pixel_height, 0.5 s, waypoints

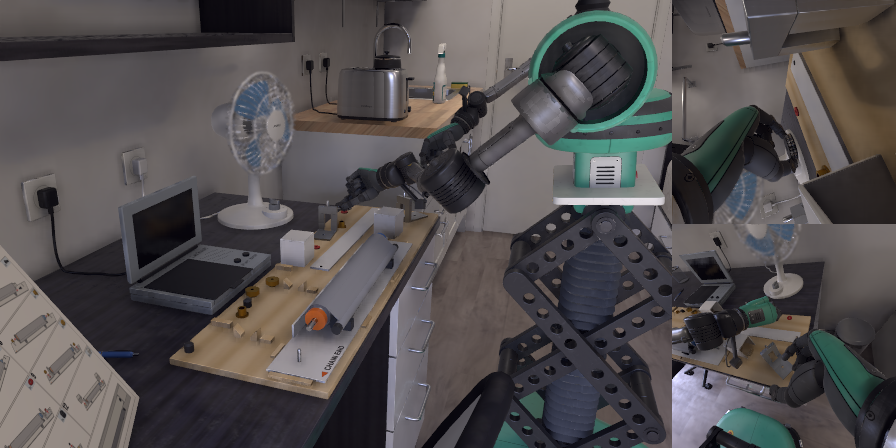R 274 359 1518, -11 71 -69, -93 18 33, 28, tips 15 17 124, 16 77 126, 6 44 74, -10 41 66, -21 39 60. L 24 452 1468, -83 55 -2, 2 -1 -100, 21, tips 15 -21 124, 15 -71 125, 7 -43 68, -10 -40 61, -21 -40 55. Base. Camera 511, 0 33 94, 100 0 0

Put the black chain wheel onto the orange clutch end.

R436164152500500500499t500500500m500500500l500500500 L339185135509489485485t502478495i503521494m500500496r500499497l500499497 B500500500
